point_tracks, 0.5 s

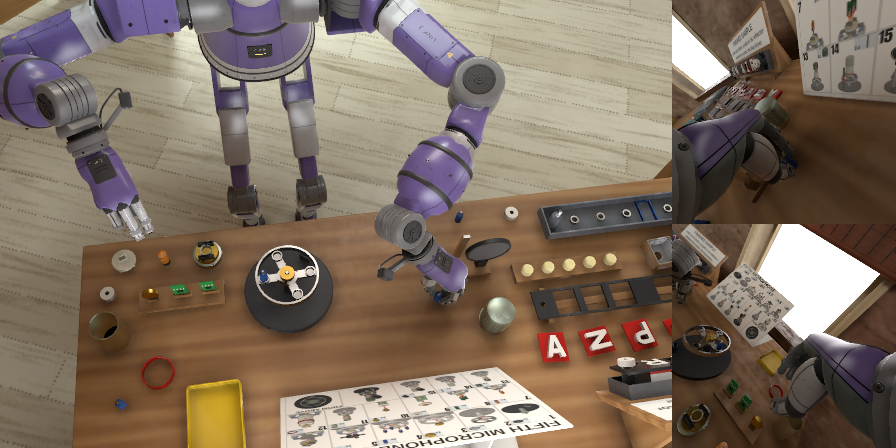R -337 -7 1014, 8 62 78, 48 66 -57, 36, tips 15 21 124, 24 72 125, 6 72 125, -10 40 66. L 207 140 1196, 1 47 88, -94 -31 17, 8, tips 15 -34 125, 24 -58 125, 7 -55 126, -10 -40 66. Base. Camera 1147, 3 -46 -89
0: (111.0, 170.0, 0.920)
1: (132.4, 208.0, 1.030)
2: (141.9, 229.7, 0.998)
3: (0.015, 0.021, 0.124)
4: (0.024, 0.072, 0.125)
5: (0.006, 0.072, 0.125)
6: (-0.010, 0.040, 0.066)
10: (447.3, 268.8, 1.090)
11: (431.2, 290.5, 1.198)
12: (444.6, 295.1, 1.193)
13: (0.015, -0.034, 0.125)
14: (0.024, -0.058, 0.125)
15: (0.007, -0.055, 0.126)
16: (-0.010, -0.040, 0.066)
base: (0.000, 0.000, 0.000)

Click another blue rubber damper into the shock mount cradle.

0: (111.0, 169.9, 0.920)
1: (132.4, 207.8, 1.029)
2: (141.9, 229.6, 0.997)
6: (-0.010, 0.040, 0.065)
10: (448.6, 266.0, 1.079)
11: (434.2, 288.8, 1.186)
12: (443.9, 292.1, 1.183)
13: (0.016, -0.049, 0.120)
14: (0.022, -0.050, 0.123)
15: (0.006, -0.051, 0.123)
16: (-0.010, -0.040, 0.061)
